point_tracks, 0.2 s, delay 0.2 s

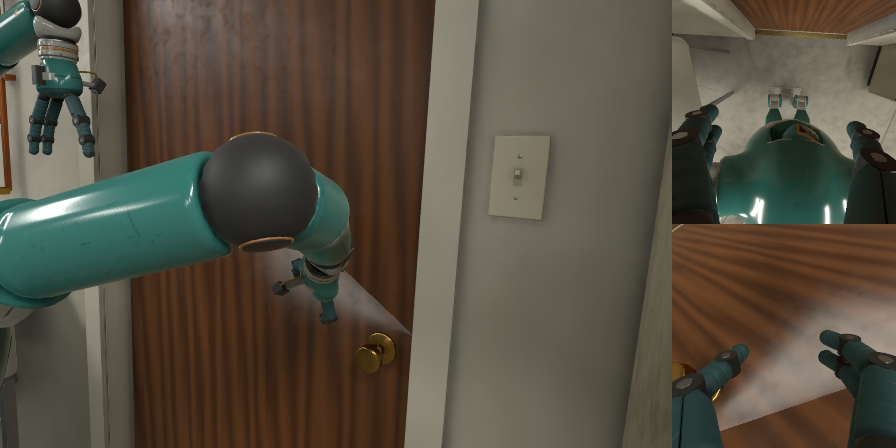R -43 139 852, -13 46 88, -44 -82 37, 72, tips 0 -45 145, 12 44 146, -12 44 146. L -481 -135 784, -4 99 15, 87 11 -49, 126, tips 0 75 145, 12 -74 147, -12 -74 147. Camera 1217, 4 -99 -15
0: (319.3, 272.5, 0.747)
1: (323.2, 317.0, 0.835)
2: (302.8, 274.7, 0.869)
3: (0.000, -0.045, 0.145)
4: (0.012, 0.044, 0.146)
5: (-0.012, 0.044, 0.146)
10: (58.9, 76.1, 0.767)
11: (87.0, 147.7, 0.749)
12: (39.7, 145.7, 0.820)
13: (0.000, 0.075, 0.145)
14: (0.012, -0.074, 0.147)
15: (-0.012, -0.074, 0.147)

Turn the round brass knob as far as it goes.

0: (318.7, 298.4, 0.740)
1: (326.5, 333.4, 0.838)
2: (309.2, 287.8, 0.867)
3: (0.000, -0.046, 0.145)
4: (0.012, 0.045, 0.146)
5: (-0.012, 0.045, 0.146)
10: (58.8, 76.2, 0.767)
11: (86.9, 147.8, 0.749)
12: (39.6, 145.7, 0.820)
